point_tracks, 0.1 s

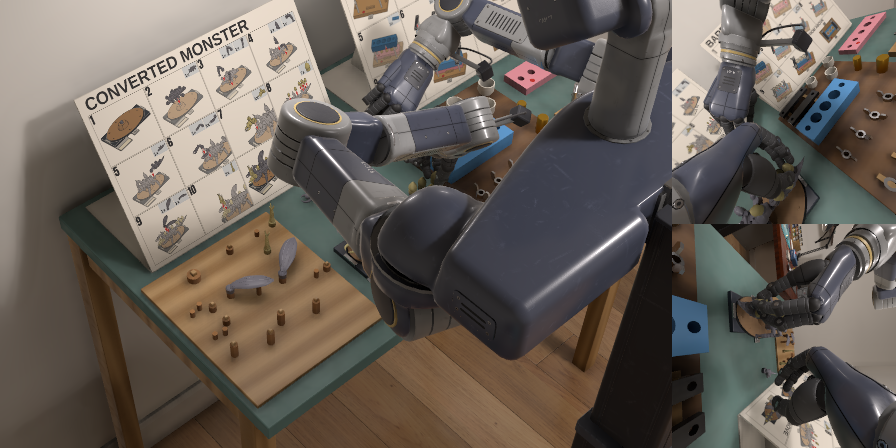R 62 -166 1858, -63 50 59, -18 65 -74, 12, tips 15 33 124, 24 61 125, 6 60 125, -10 40 66, -21 40 59. L 163 -80 1802, -1 69 73, 38 67 -64, 7, tips 14 -35 124, 24 -57 126, 6 -58 125, -10 -41 62, -21 -40 56. Base. Camera 1345, 1 -68 -73
0: (420.6, 83.6, 1.787)
1: (373.6, 119.1, 1.870)
2: (370.6, 130.2, 1.846)
3: (0.015, 0.033, 0.124)
4: (0.024, 0.061, 0.125)
5: (0.006, 0.060, 0.125)
6: (-0.010, 0.040, 0.066)
7: (-0.021, 0.040, 0.059)
10: (440.5, 118.2, 1.715)
11: (438.7, 179.3, 1.793)
12: (431.4, 168.4, 1.810)
13: (0.014, -0.035, 0.124)
14: (0.024, -0.057, 0.126)
15: (0.006, -0.058, 0.125)
16: (-0.010, -0.041, 0.062)
17: (-0.021, -0.040, 0.056)
base: (0.000, 0.000, 0.000)

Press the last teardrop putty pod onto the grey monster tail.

0: (420.4, 83.7, 1.787)
1: (373.5, 119.2, 1.869)
2: (370.5, 130.2, 1.846)
7: (-0.021, 0.040, 0.060)
10: (440.2, 119.2, 1.716)
11: (437.7, 178.8, 1.796)
12: (432.3, 170.9, 1.809)
13: (0.015, -0.039, 0.124)
14: (0.024, -0.055, 0.126)
15: (0.006, -0.057, 0.125)
